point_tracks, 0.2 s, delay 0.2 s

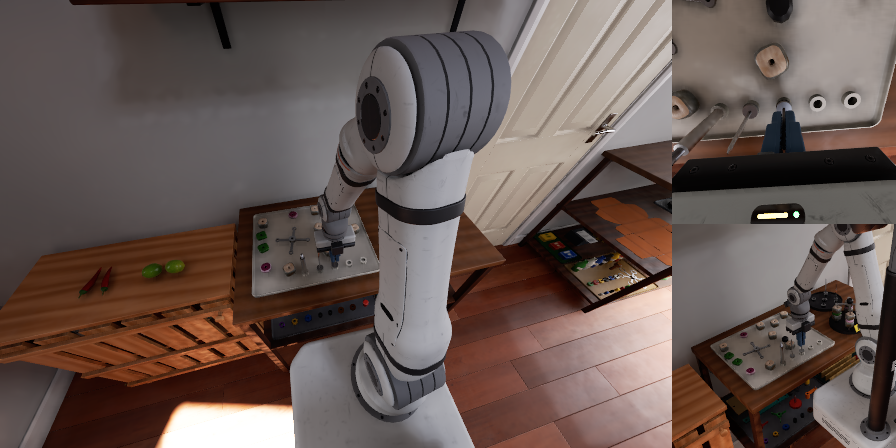R -4 107 716, 0 67 74, 98 -16 15, 3. Base. Camera 1527, 0 -67 -74
0: (333.6, 232.3, 0.627)
1: (330.2, 257.1, 0.715)
2: (337.3, 255.7, 0.718)
base: (0.000, 0.000, 0.000)

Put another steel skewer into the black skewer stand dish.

0: (336.5, 217.7, 0.599)
1: (333.0, 245.2, 0.687)
2: (339.5, 244.0, 0.690)
